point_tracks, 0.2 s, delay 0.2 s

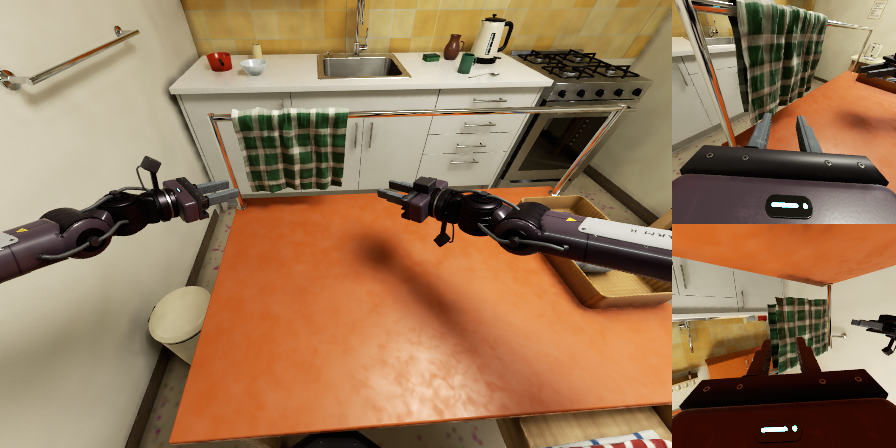R 125 -83 627, -68 -31 66, -71 51 -49, 35. L -258 -83 629, 68 -31 66, 71 51 -49, 35. Base. Head 0 46. Camera 1411, 0 -69 -72
0: (434.2, 201.2, 0.549)
1: (394.2, 183.2, 0.641)
2: (380.2, 193.5, 0.614)
10: (172.8, 201.1, 0.550)
11: (233.4, 193.6, 0.615)
12: (221.7, 183.2, 0.642)
base: (0.000, 0.000, 0.000)
head: (0.000, 0.800)

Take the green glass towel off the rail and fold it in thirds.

0: (435.2, 201.5, 0.548)
1: (395.0, 183.3, 0.640)
2: (381.0, 193.6, 0.613)
10: (173.1, 201.0, 0.548)
11: (233.8, 193.5, 0.614)
12: (222.0, 183.1, 0.641)
base: (0.005, 0.007, 0.000)
